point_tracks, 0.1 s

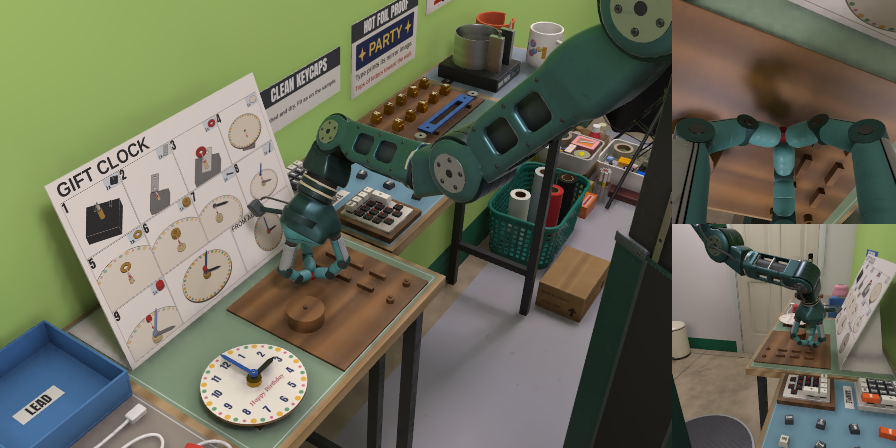R -40 86 1306, 0 81 59, 72 -41 56, 6, tips 0 -12 137, 10 6 137, -10 6 137. Base. Camera 852, 0 -81 -59
0: (309.4, 215.8, 1.236)
1: (305.2, 278.5, 1.299)
2: (317.0, 271.4, 1.314)
3: (0.000, -0.012, 0.137)
4: (0.010, 0.006, 0.137)
5: (-0.010, 0.006, 0.137)
base: (0.000, 0.000, 0.000)

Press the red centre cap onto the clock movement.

0: (309.1, 206.2, 1.224)
1: (306.3, 269.1, 1.289)
2: (315.3, 263.8, 1.300)
3: (0.000, 0.001, 0.126)
4: (-0.008, -0.006, 0.120)
5: (0.009, -0.005, 0.120)
